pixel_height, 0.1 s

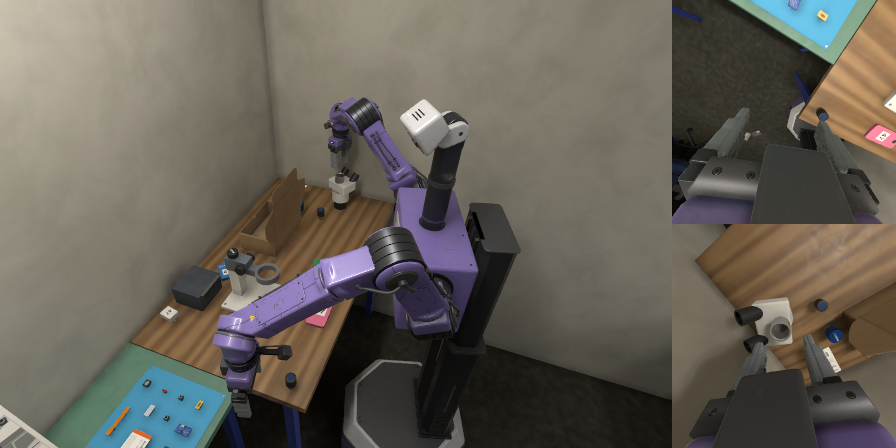R 30 847 1443, -1 100 -1, -67 -2 -74, 54. L -179 856 455, 0 100 0, 6 0 100, 94. Base. Camera 1084, 1 63 77, 100 -2 0

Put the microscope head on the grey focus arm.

R339167208501508500500 L249389227 B500500500
